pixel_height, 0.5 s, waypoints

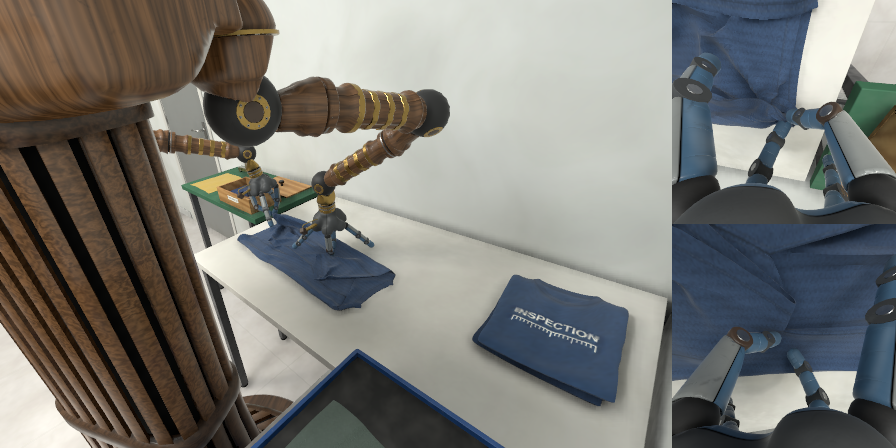R -67 669 1073, 2 99 14, 11 -14 98, 20, tips 0 -20 179, 145 0 159, 0 21 179, -146 0 157. L -330 620 1341, 24 97 2, -97 24 -6, 0, tips 0 18 176, 115 0 177, -2 -1 177, -116 0 177. Base. Camera 694, -4 47 88, 100 8 0

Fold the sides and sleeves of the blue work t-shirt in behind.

R332248023500500500502t500498501i502500499m499500500r500500500 L272213063500506500500t500482488i500500500m502529476r500500500 B500500500
